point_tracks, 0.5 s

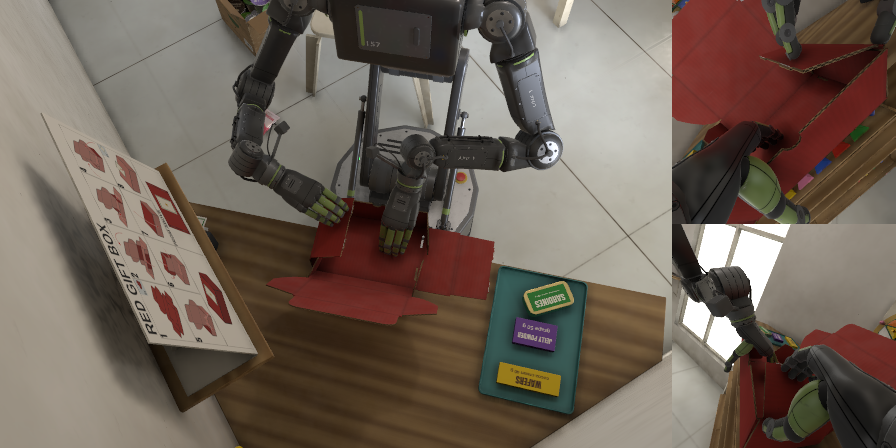R -12 -46 1525, 58 41 70, 63 31 -71, 68, tips 15 5 124, 22 89 125, 4 86 125, -13 89 122, -28 91 109. L 139 11 1586, 8 45 89, 40 -83 38, 96, tips 16 8 123, 21 -106 124, 4 -107 125, -13 -106 122, -28 -103 103. Base. Camera 2315, -9 -40 -91
0: (297.6, 179.5, 1.441)
1: (318.3, 197.6, 1.556)
2: (341.9, 208.6, 1.494)
3: (0.015, 0.005, 0.124)
4: (0.022, 0.089, 0.125)
5: (0.004, 0.086, 0.125)
6: (-0.013, 0.089, 0.122)
7: (-0.028, 0.091, 0.109)
10: (392.6, 204.1, 1.479)
11: (401.5, 207.8, 1.608)
12: (383.7, 247.9, 1.564)
13: (0.016, 0.008, 0.123)
14: (0.021, -0.106, 0.124)
15: (0.004, -0.107, 0.125)
16: (-0.013, -0.106, 0.122)
17: (-0.028, -0.103, 0.103)
base: (0.000, 0.000, 0.000)

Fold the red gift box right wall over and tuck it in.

0: (309.4, 186.0, 1.440)
1: (317.2, 206.6, 1.560)
2: (348.1, 214.5, 1.512)
3: (0.015, 0.006, 0.124)
5: (0.004, 0.091, 0.126)
6: (-0.013, 0.090, 0.122)
7: (-0.028, 0.090, 0.109)
10: (392.5, 207.5, 1.487)
11: (402.1, 208.5, 1.616)
12: (384.5, 249.2, 1.577)
13: (0.015, 0.008, 0.123)
14: (0.022, -0.106, 0.124)
15: (0.005, -0.105, 0.126)
17: (-0.028, -0.105, 0.103)
